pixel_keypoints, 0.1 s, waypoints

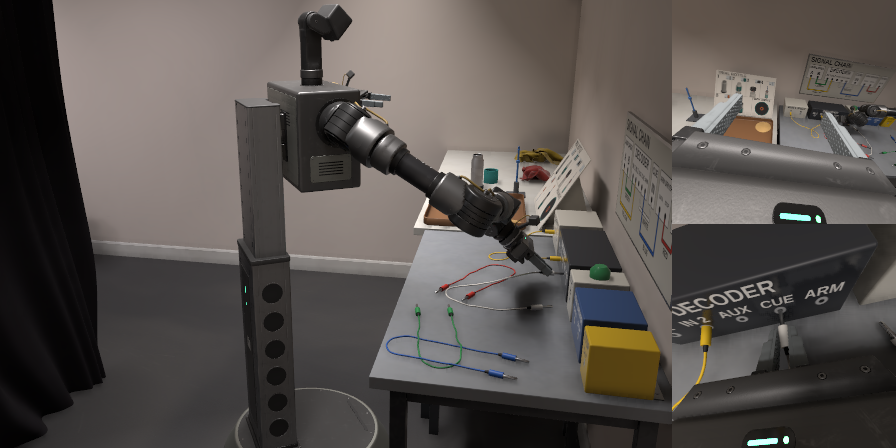R 592 129 1820, 74 68 2, -25 29 -92, 13. L 170 -439 2317, 95 14 -27, -30 35 -89, 110. Base. Camera 1551, -2 -95 -30

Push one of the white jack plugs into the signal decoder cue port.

R684524498715565495716569501 L514311500 B500500500
